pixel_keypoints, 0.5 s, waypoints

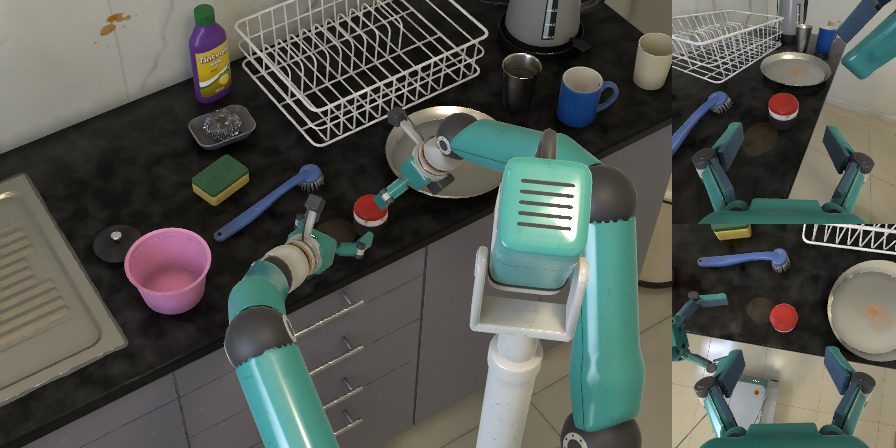R 112 -63 1912, -33 30 89, 73 -52 45, 96. L 13 3 1946, 50 -36 79, 84 39 -36, 96. Camera 1558, -1 -66 -75

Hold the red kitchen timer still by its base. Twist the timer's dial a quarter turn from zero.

done
